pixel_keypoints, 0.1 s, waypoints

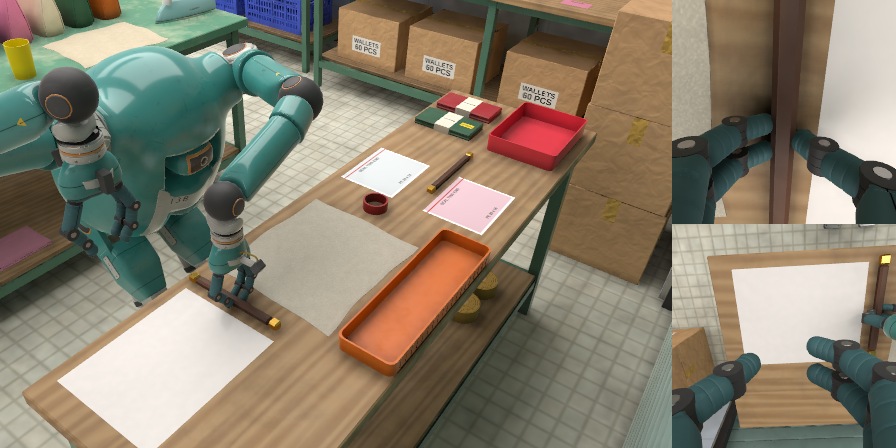R -351 21 921, -2 80 60, 59 -47 66, 34, tips 0 -26 146, 12 25 147, -12 25 147. L -206 147 1210, -3 80 60, -59 47 -66, 12, tips 0 14 144, 12 -15 146, -12 -15 146. Base. Camera 867, 3 -80 -60

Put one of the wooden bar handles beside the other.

R254419500255534499286505502t500499500i500500500m500500500 L393538500394611503401603496t500476488i500520491m500520492 B500500500
